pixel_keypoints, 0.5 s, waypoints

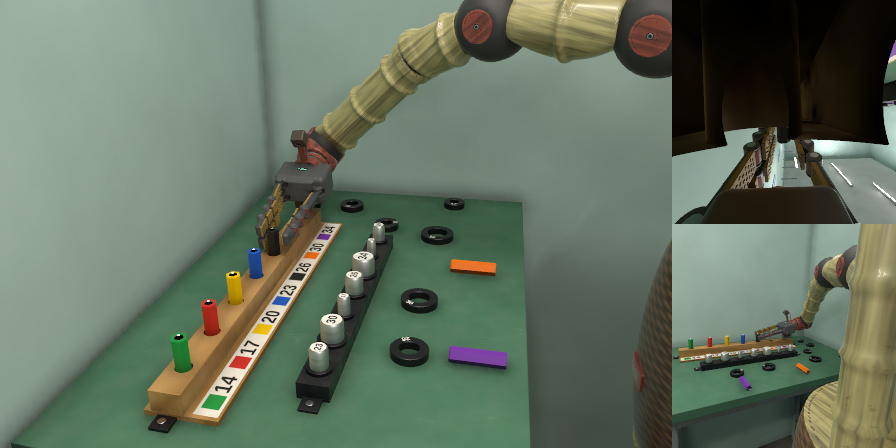R -95 13 981, -26 59 -77, 96 8 -26, 28. Camera 1268, -3 -92 -40

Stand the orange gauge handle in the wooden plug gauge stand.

R476408489444474491478480497
